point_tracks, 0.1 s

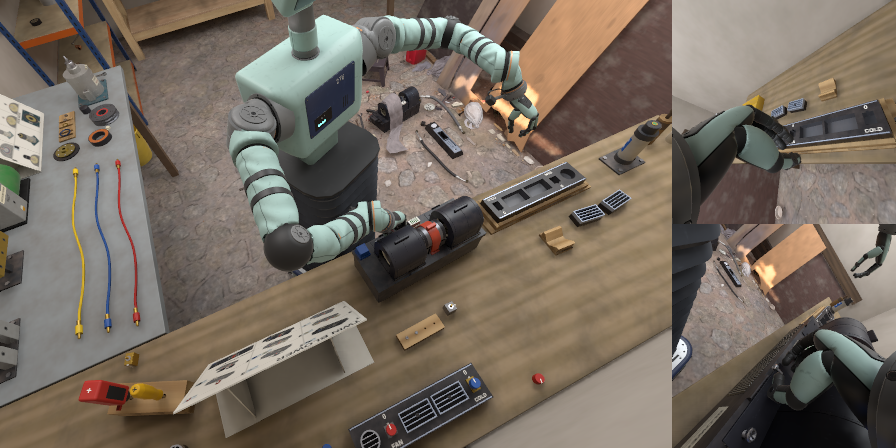R 176 24 1032, 11 58 81, 81 -53 27, 7, tips 15 25 90, 15 53 91, 5 37 63. L 541 -277 1022, 8 54 84, -86 -39 33, 16, tips 12 -25 105, 18 -53 105, 3 -53 105. Base. Camera 992, -8 -54 -84
0: (394.2, 206.5, 0.936)
1: (389.7, 233.5, 1.029)
2: (396.5, 228.7, 1.036)
3: (0.015, 0.025, 0.090)
4: (0.015, 0.053, 0.091)
5: (0.005, 0.037, 0.063)
10: (532.2, 96.3, 0.922)
11: (509.8, 128.6, 1.028)
12: (522.2, 132.2, 1.016)
13: (0.012, -0.025, 0.105)
14: (0.018, -0.053, 0.105)
15: (0.003, -0.053, 0.105)
base: (0.000, 0.000, 0.000)

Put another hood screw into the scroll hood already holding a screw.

0: (393.8, 207.3, 0.937)
1: (389.4, 234.2, 1.030)
2: (396.2, 229.5, 1.037)
4: (0.014, 0.053, 0.091)
10: (532.2, 96.4, 0.921)
11: (509.8, 128.6, 1.028)
12: (522.2, 132.2, 1.016)
13: (0.013, -0.025, 0.105)
